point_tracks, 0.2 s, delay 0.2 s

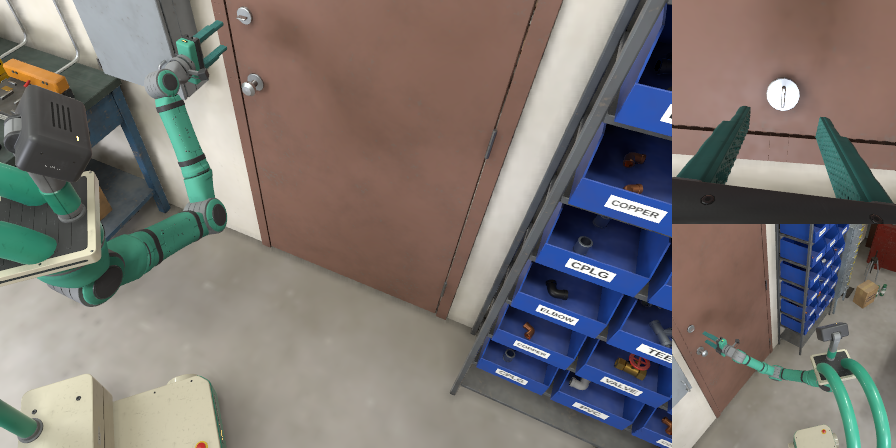R -355 -574 1461, 44 -70 56, -5 61 79, 70. Camera 2091, -1 -63 -78
0: (195.1, 55.4, 1.393)
1: (216.8, 22.0, 1.425)
2: (221.1, 48.9, 1.496)

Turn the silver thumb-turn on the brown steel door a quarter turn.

done
